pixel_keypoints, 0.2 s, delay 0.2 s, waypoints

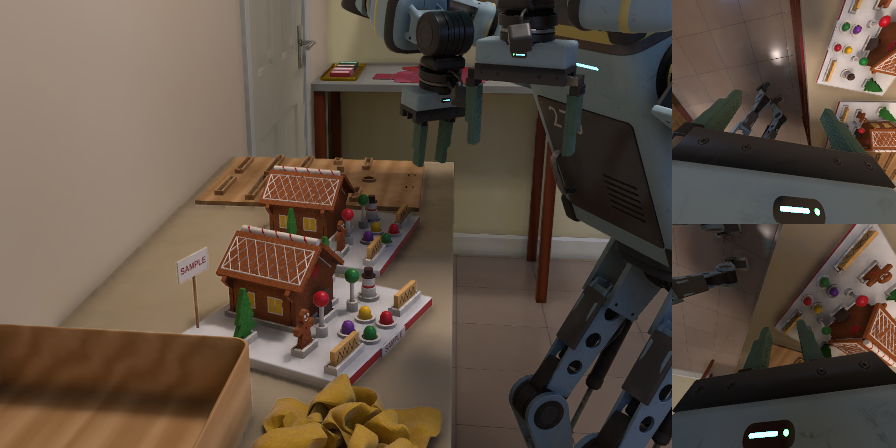R 158 -114 1336, -6 89 45, -87 17 -46, 35. L 228 -105 979, 1 94 34, -85 -17 50, 110. Base. Camera 501, -1 -94 -34

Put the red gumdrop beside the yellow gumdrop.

R601296500606395500580402500 L687226499633364500734382499 B500500500
